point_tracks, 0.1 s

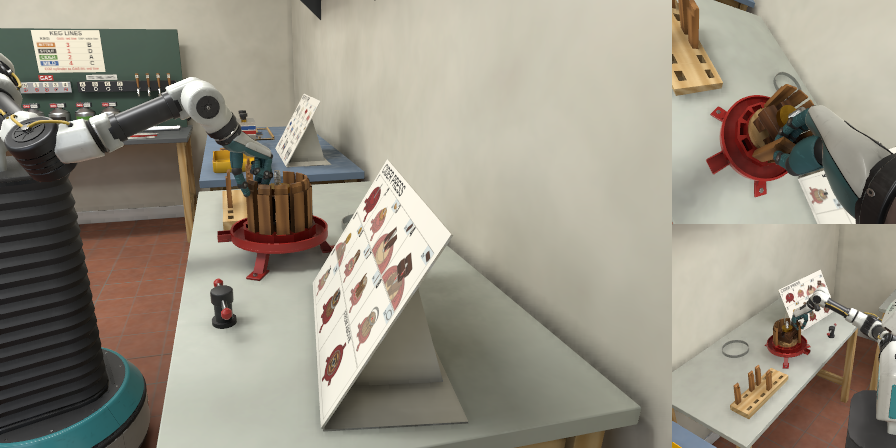R -187 -76 1066, 1 95 32, 73 -23 64, 10, tips 15 34 124, 23 59 125, 6 59 125, -10 43 56, -22 42 51. Base. Camera 454, 0 -94 -33
0: (247.1, 134.2, 1.028)
1: (245.1, 189.9, 1.057)
2: (256.4, 187.5, 1.076)
3: (0.015, 0.034, 0.124)
4: (0.023, 0.059, 0.125)
5: (0.006, 0.059, 0.125)
6: (-0.010, 0.043, 0.056)
7: (-0.022, 0.042, 0.051)
base: (0.000, 0.000, 0.000)

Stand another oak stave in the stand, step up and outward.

0: (247.1, 136.6, 1.029)
1: (247.0, 191.7, 1.062)
2: (254.6, 190.0, 1.074)
3: (0.016, 0.045, 0.121)
4: (0.022, 0.054, 0.124)
5: (0.005, 0.054, 0.123)
6: (-0.011, 0.043, 0.056)
7: (-0.021, 0.041, 0.052)
